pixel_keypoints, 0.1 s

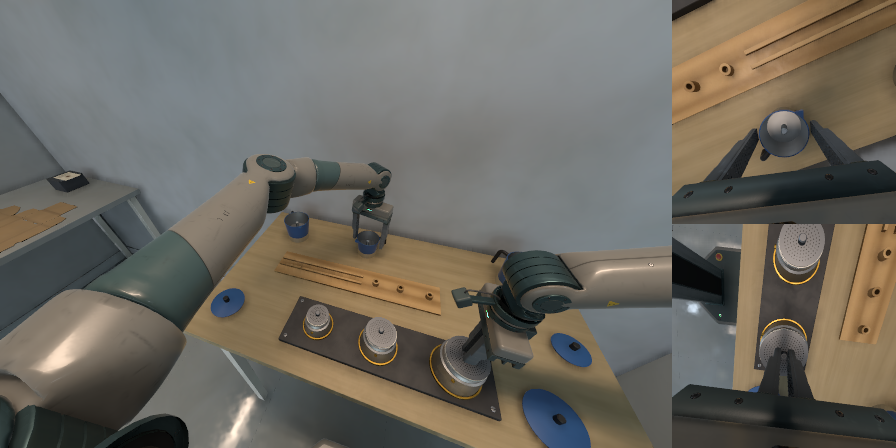R 292 282 488, 0 77 64, 31 -60 73, 12. L 121 58 837, 0 78 63, -85 -34 41, 96. Base. Camera 640, 0 -77 -63

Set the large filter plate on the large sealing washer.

R657652499634716472630669524 L534483500520515496543529504 B500500500
